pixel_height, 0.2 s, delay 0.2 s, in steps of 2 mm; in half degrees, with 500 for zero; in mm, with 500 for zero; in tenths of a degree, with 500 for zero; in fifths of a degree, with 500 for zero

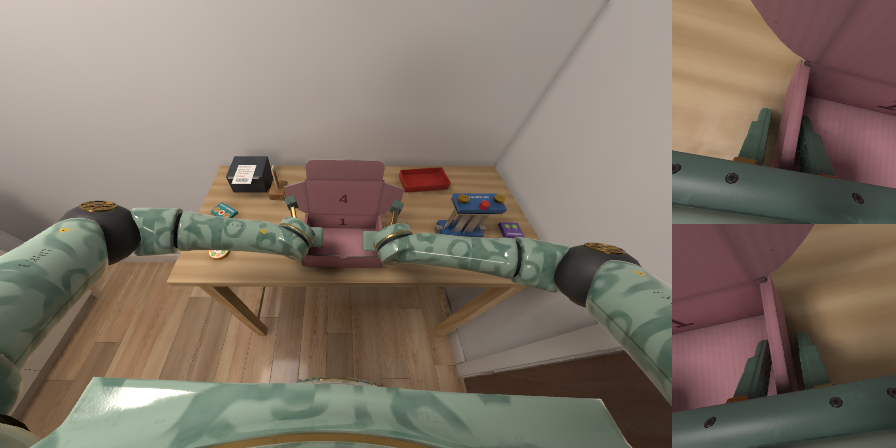R 124 564 373, 2 80 61, 100 -1 -2, 28. L -88 564 384, 0 80 59, 100 1 -2, 28. Base. Head 2 53. Camera 1409, 0 80 60, 100 0 0

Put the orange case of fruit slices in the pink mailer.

R378234424502499500499 L305234423503500500500 B500500500
